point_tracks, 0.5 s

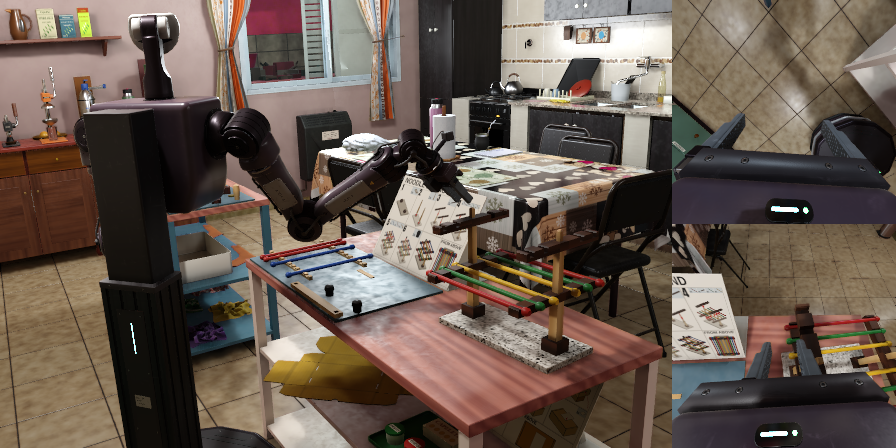R 328 -69 1656, 68 59 43, 48 9 -87, 36. L -728 98 2207, 2 91 41, 94 13 -32, 110. Base. Camera 725, -5 -96 -27
0: (432.8, 167.4, 1.604)
1: (454.2, 195.9, 1.680)
2: (468.0, 197.2, 1.632)
10: (119.6, 219.8, 2.158)
11: (140.7, 254.1, 2.186)
12: (109.6, 248.7, 2.228)
base: (0.000, 0.000, 0.000)

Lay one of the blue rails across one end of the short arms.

0: (408.9, 175.2, 1.711)
1: (431.5, 202.1, 1.783)
2: (443.5, 202.6, 1.733)
10: (119.5, 219.7, 2.157)
11: (140.7, 254.0, 2.186)
12: (109.5, 248.6, 2.228)
